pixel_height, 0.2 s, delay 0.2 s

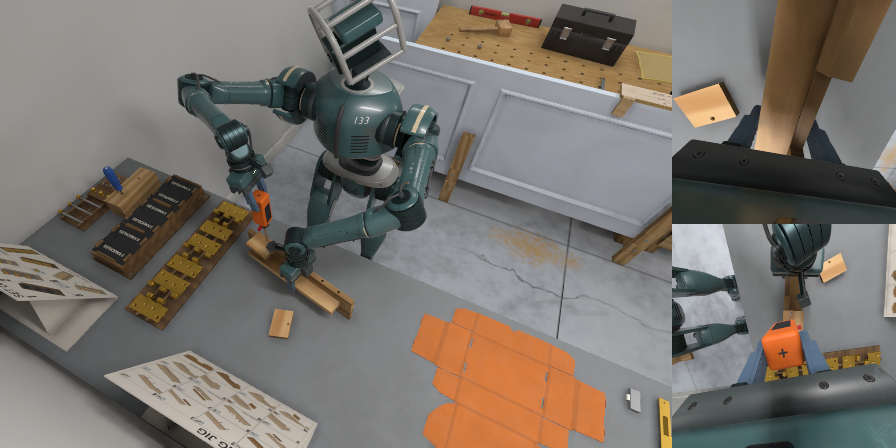R -194 751 644, 18 98 -11, -38 -3 -92, 42. L -95 1006 539, -2 100 -3, 60 4 80, 58. Base. Camera 1067, 2 80 60, 100 -2 0

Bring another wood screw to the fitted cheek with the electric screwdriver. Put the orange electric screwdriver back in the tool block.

R259203302503500500490 L299280056500500499460
